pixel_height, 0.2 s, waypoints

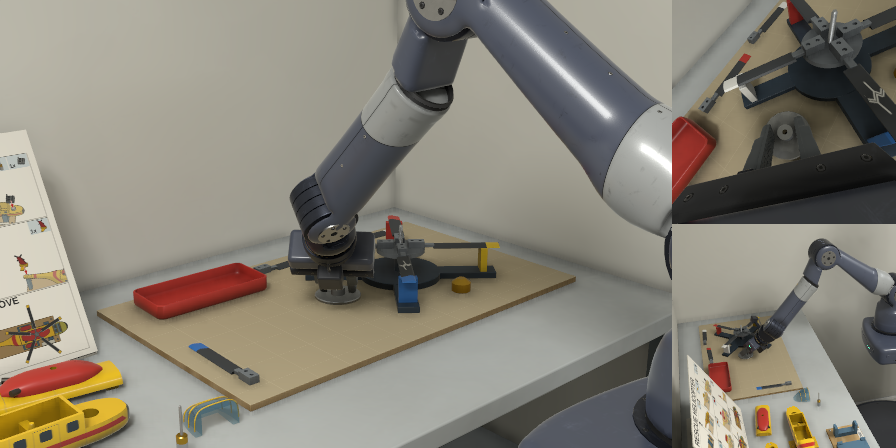R -1 504 1286, 7 71 70, 99 0 -11, 29. Base. Camera 533, 0 31 95, 100 1 0

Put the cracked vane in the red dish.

R338282030 B500500500
